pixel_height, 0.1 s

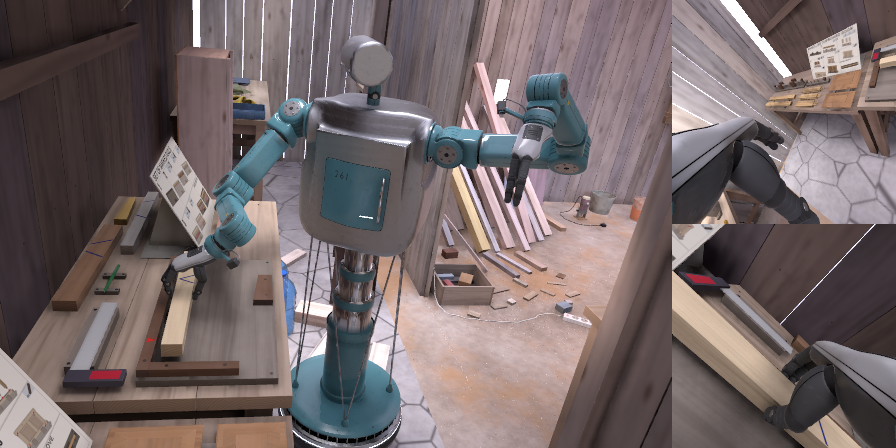R -317 726 1118, -14 99 -2, -98 -14 -13, 38, tips 14 20 124, 20 73 125, 4 74 125. L 405 342 1020, 0 100 0, 38 0 92, 96, tips 15 12 123, 21 -106 124, 4 -106 125. Base. Camera 788, 4 41 91, 100 -9 0

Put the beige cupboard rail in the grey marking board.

R183298047500500500485t503535488i500478494m500489497 L513189445
